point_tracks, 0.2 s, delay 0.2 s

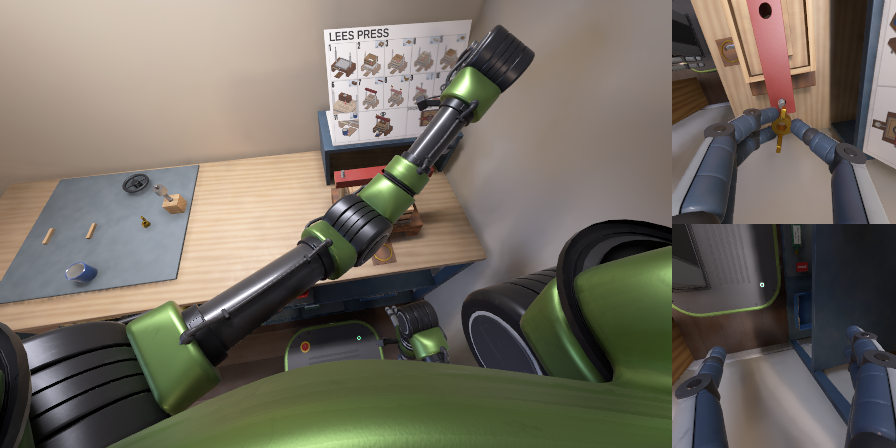R 196 355 744, -4 27 96, -15 -95 26, 126, tips 0 -75 146, 12 74 147, -12 74 147. L 257 -203 588, 0 49 87, 11 -86 49, 12, tips 0 15 145, 12 -14 146, -12 -14 146. Base. Head -9 60. Camera 1526, 0 -50 -87
0: (407.7, 340.0, 0.629)
1: (399.9, 356.5, 0.725)
2: (390.3, 308.2, 0.763)
3: (0.000, -0.075, 0.146)
4: (0.012, 0.074, 0.147)
5: (-0.012, 0.074, 0.147)
10: (456.1, 99.5, 0.484)
11: (433.8, 140.1, 0.596)
12: (435.1, 148.6, 0.580)
13: (0.000, 0.015, 0.145)
14: (0.012, -0.014, 0.146)
15: (-0.012, -0.014, 0.146)
base: (0.000, 0.000, 0.000)
head: (-0.149, 1.049)

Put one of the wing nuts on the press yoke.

0: (407.6, 340.0, 0.629)
1: (399.9, 356.5, 0.725)
2: (390.2, 308.2, 0.763)
10: (450.9, 107.3, 0.497)
11: (430.3, 147.1, 0.606)
12: (431.0, 152.6, 0.596)
13: (0.000, 0.001, 0.139)
14: (0.012, -0.001, 0.141)
15: (-0.012, -0.003, 0.141)
